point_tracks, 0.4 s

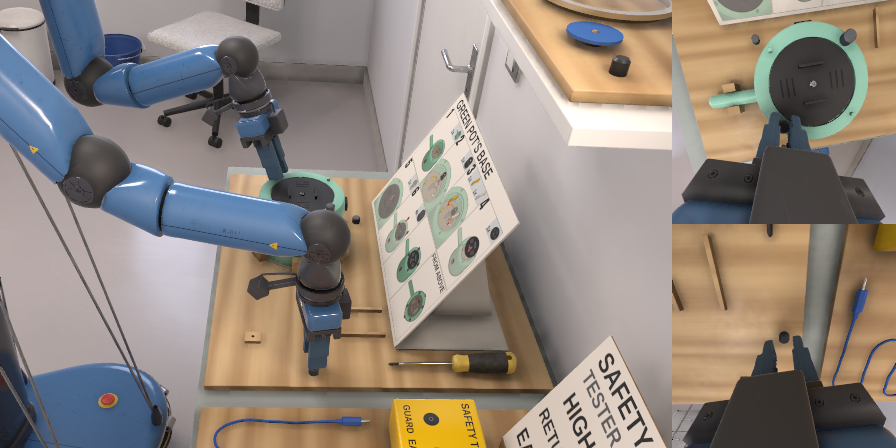R -32 198 1107, -7 81 59, 23 59 -78, 24. L -111 -101 1355, 27 83 48, -29 55 -78, 15. Base. Camera 870, 7 -80 -59
0: (318.1, 293.3, 1.037)
1: (311.2, 341.4, 1.125)
2: (317.1, 362.5, 1.090)
10: (255.5, 111.1, 1.297)
11: (272.9, 173.6, 1.341)
12: (279.4, 164.6, 1.368)
base: (0.000, 0.000, 0.000)

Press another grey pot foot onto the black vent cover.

0: (318.2, 293.6, 1.037)
1: (311.4, 341.5, 1.125)
2: (317.3, 362.6, 1.090)
10: (256.6, 116.8, 1.302)
11: (275.1, 176.9, 1.353)
12: (278.8, 171.7, 1.368)
